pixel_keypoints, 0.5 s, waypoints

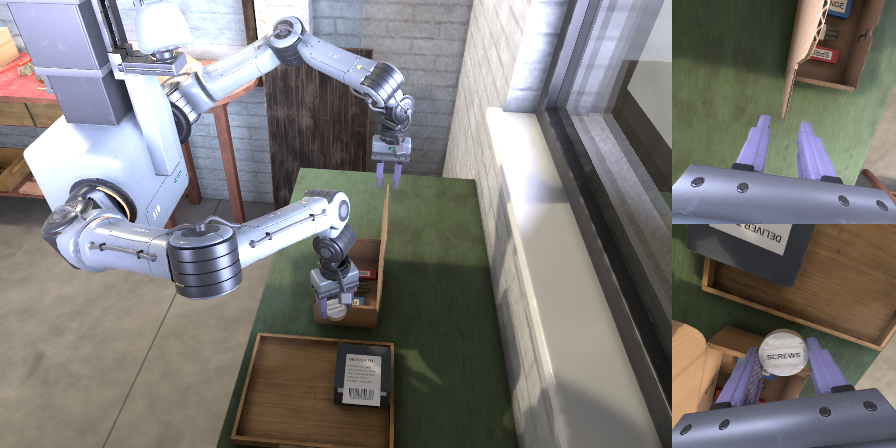R -2 190 1102, 0 75 66, -91 28 -31, 53. L 135 -110 1270, -4 83 56, -99 -9 6, 33. Base. Camera 1000, 0 -74 -67

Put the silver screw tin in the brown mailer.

R506544599515584595495603590 L555374500540435500560438500 B500500500
